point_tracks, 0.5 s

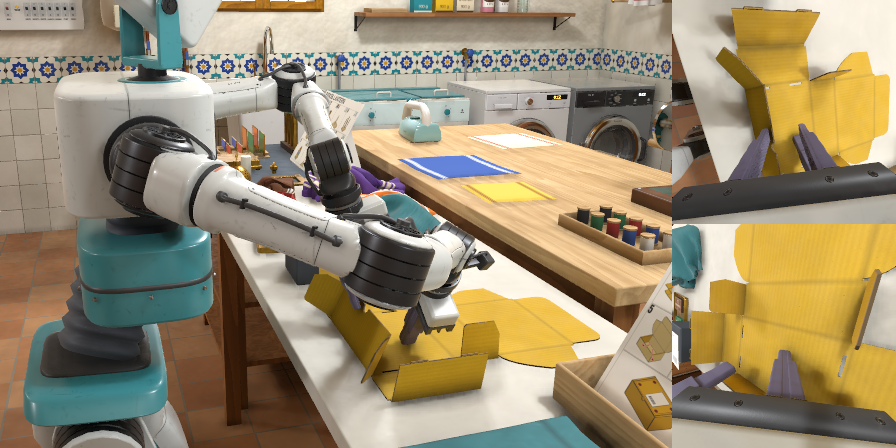R 126 196 1295, -17 63 76, 24 78 -58, 0. L 63 123 1310, 28 89 36, 92 -36 18, 54. Base. Camera 578, 1 -96 -29
0: (425.1, 297.6, 1.203)
1: (405.6, 330.4, 1.301)
2: (409.1, 340.3, 1.289)
10: (351.9, 232.8, 1.267)
11: (389.6, 284.9, 1.317)
12: (351.3, 300.9, 1.304)
base: (0.000, 0.000, 0.000)

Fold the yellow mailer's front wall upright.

0: (423.8, 304.0, 1.208)
1: (404.0, 337.1, 1.304)
2: (407.5, 347.1, 1.292)
10: (343.8, 232.4, 1.261)
11: (374.3, 290.6, 1.310)
12: (330.8, 301.7, 1.292)
